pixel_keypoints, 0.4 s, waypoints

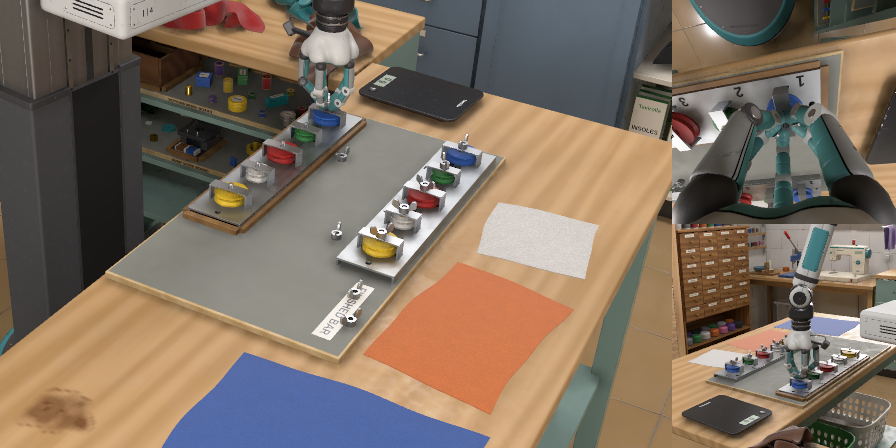R -18 -233 2119, -7 85 53, 100 7 2, 11, tips 0 -10 144, 11 -4 145, 11 12 146, -10 12 146, -11 -4 145. Camera 997, 7 -85 -53

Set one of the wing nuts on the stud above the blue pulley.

R495226501484309507497320495t500520486i477509482m476477476r523477476l523510482
